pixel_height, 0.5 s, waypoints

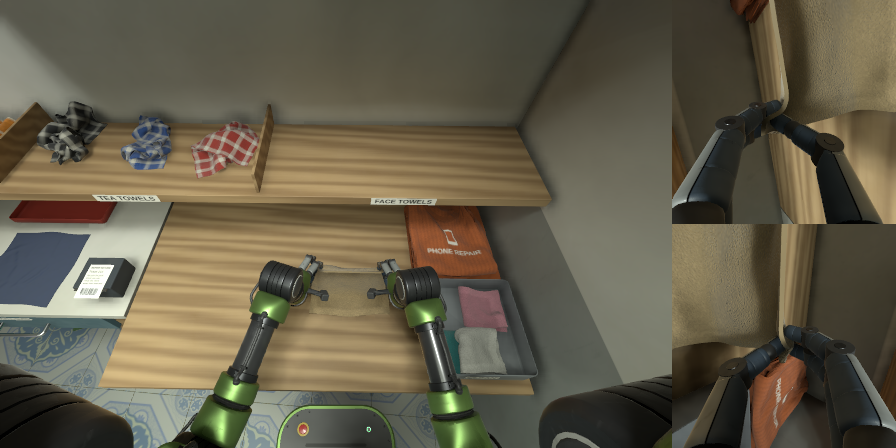R 138 791 400, -19 61 77, -14 -79 59, 0, tips 0 -4 146, 12 8 147, -12 11 147. L -61 791 402, 32 61 73, -24 80 -56, 0, tips 0 -6 141, 12 -11 149, -12 -19 143. Base. Head 0 54. Camera 968, 0 81 58, 100 0 0

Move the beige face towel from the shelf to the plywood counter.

R380262118t500534475i500473484m500470484 L315261119500500500500t500477482i500537479m500506498 B500500500 E500500
